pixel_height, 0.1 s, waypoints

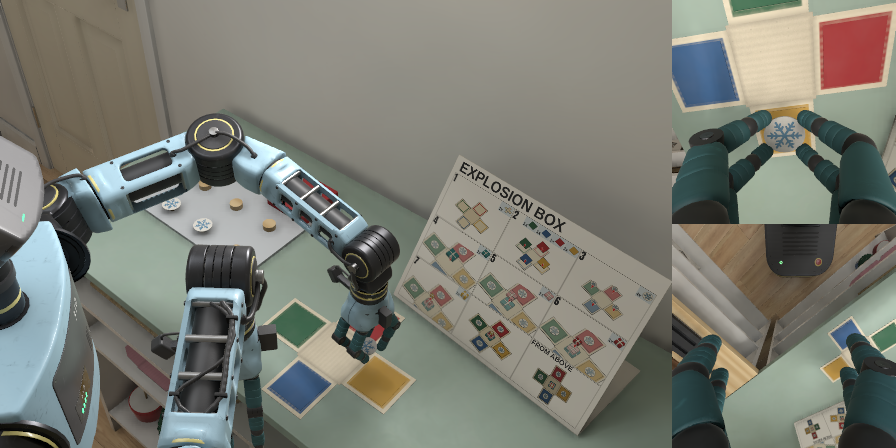R -122 827 568, 0 100 0, -15 0 99, 112, tips 19 -66 131, 19 66 131, -19 66 131, -19 -66 131. L 51 1047 822, -1 100 1, 76 0 65, 23, tips 19 20 131, 19 -19 131, -19 -18 130, -19 20 130. Base. Camera 1121, 0 68 73, 100 0 0

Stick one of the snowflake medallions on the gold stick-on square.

R238394294500500500500 L378361057499485499485t500498500i500502499m500502500r500498500 B500499500
